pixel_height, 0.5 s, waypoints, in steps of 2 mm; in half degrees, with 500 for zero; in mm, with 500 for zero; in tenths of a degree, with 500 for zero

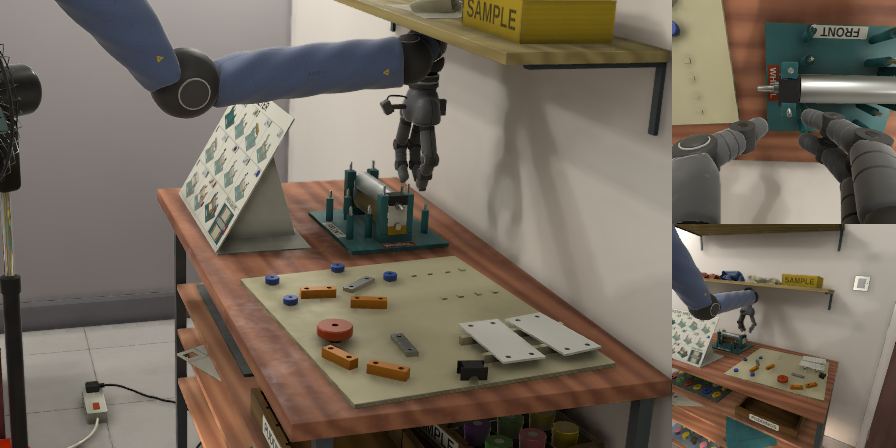R 179 556 2093, -1 100 2, -30 -2 95, 36, tips 0 -30 176, 15 29 178, -15 29 178. Base. Camera 1464, 1 30 95, 100 -4 0

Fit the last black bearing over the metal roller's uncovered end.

R449196444500505499501t500500500i500500500m500500500 B500500500
